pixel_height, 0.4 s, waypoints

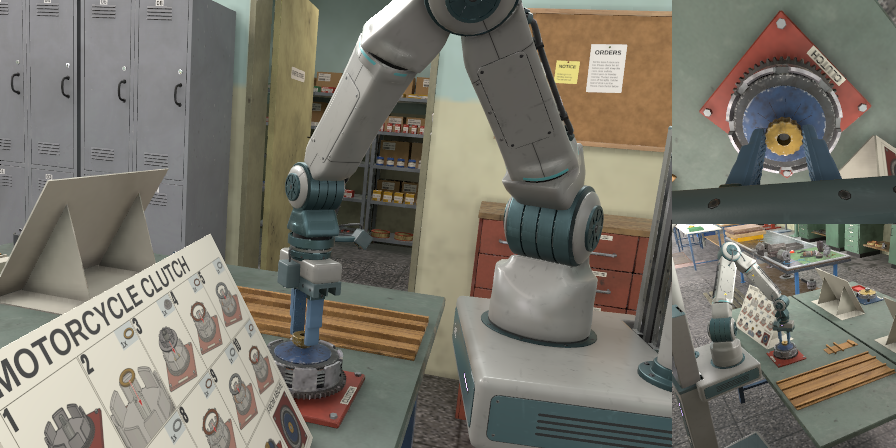R -24 317 835, 0 100 1, 54 1 -84, 34. Base. Camera 415, 1 17 98, 100 -8 0

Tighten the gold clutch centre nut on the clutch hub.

R304331098500499500515 B500500500
